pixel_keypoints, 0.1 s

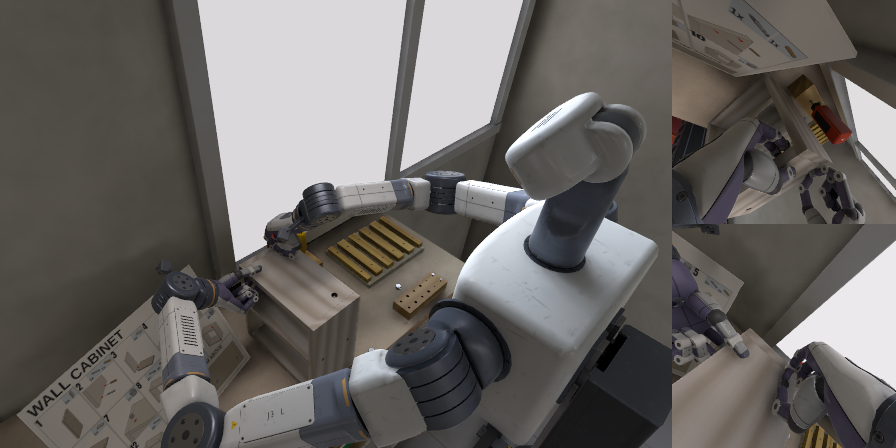R -129 73 1117, -3 77 64, -81 -40 43, 3, tips 18 33 106, 19 58 108, 6 45 62, -10 43 56, -22 42 51. L -183 119 1072, 72 -47 51, -1 -74 -67, 10, tips 15 -33 124, 25 -58 124, 5 -58 125, -10 -43 56, -22 -42 51. Base. Camera 1031, 4 -77 -64

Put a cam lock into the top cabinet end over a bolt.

R443486503448545504444541501t500502499i500497498m500499501r500499500l501499501 L378620504420574508421583501t502463482i498508497m500511495r500501501l500500500 B500500500
